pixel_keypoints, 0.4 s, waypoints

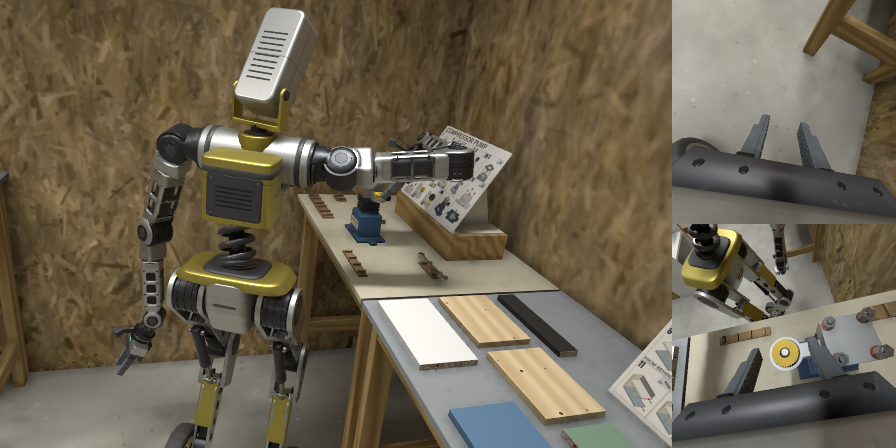R 142 -103 1579, -70 71 9, -27 -38 88, 64. L -692 457 1600, -58 80 16, -39 -45 80, 40. Base. Camera 1448, 11 -92 -36

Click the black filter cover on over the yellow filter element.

R577351471554398471544389472 L305668500 B500500500
